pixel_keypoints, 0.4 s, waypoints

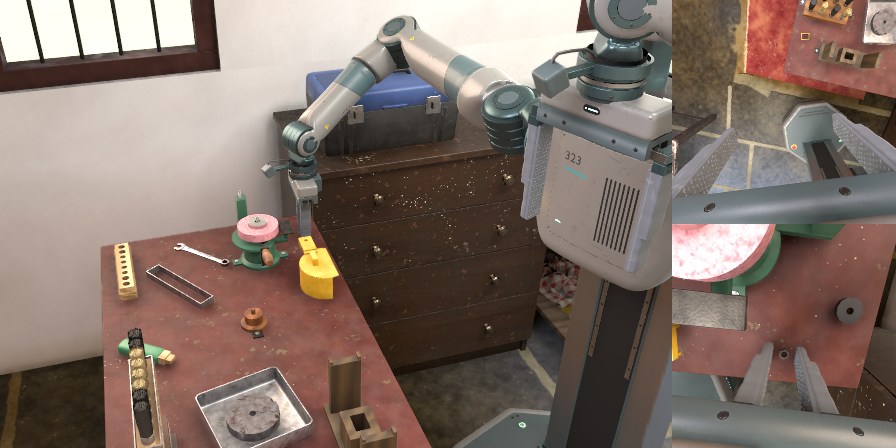R -80 23 1794, 1 85 52, -24 -51 83, 30. L 273 8 794, 1 85 52, -61 -41 68, 128. Base. Camera 972, -1 -85 -52

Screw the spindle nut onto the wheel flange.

R466450500469516507467510493 L762362500690471500801553500 B500500500
